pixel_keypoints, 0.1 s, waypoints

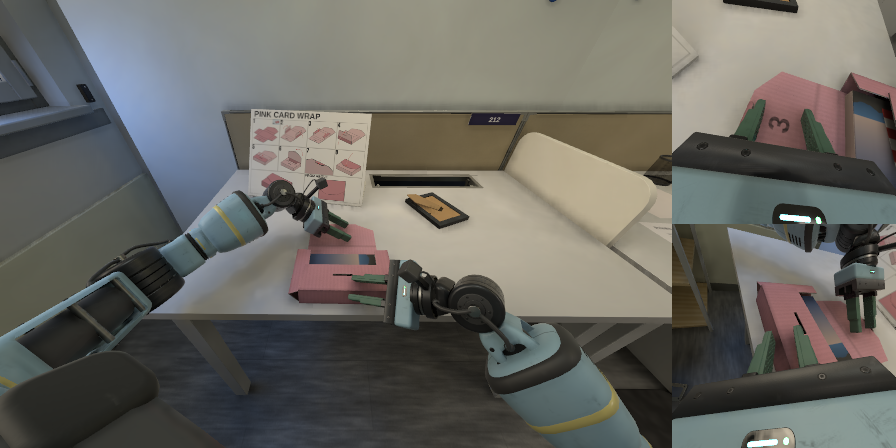R 43 132 459, -81 7 58, 20 -90 39, 27. L 25 19 645, 81 42 41, 9 60 -79, 51. Base. Camera 1179, 0 -79 -61

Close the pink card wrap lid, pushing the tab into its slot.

R578604505518610509522580504 L472473511508508523506492499 B501499500
